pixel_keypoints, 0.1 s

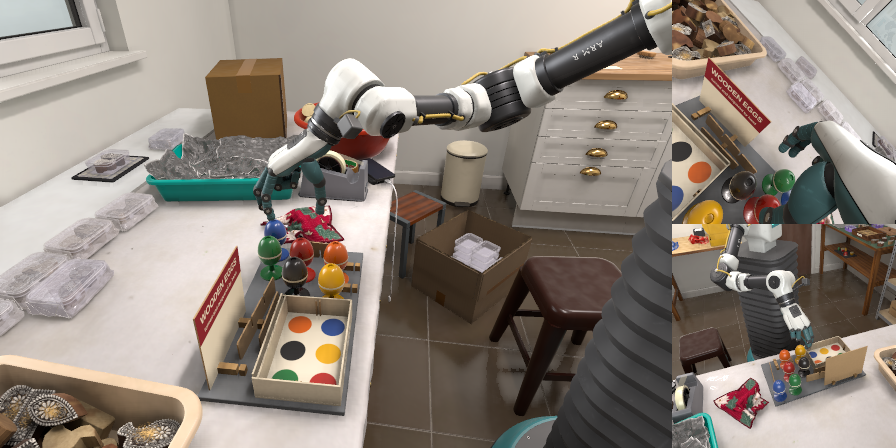R -72 -26 703, 2 86 52, -99 7 -8, 70, tips 15 4 124, 24 88 126, 6 91 125, -10 40 66, -21 39 60. Base. Camera 546, -2 -85 -52

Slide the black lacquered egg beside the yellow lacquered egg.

R451420523479510523433516521t500505500i500496500m500495500r500499501l500500500 B500500500
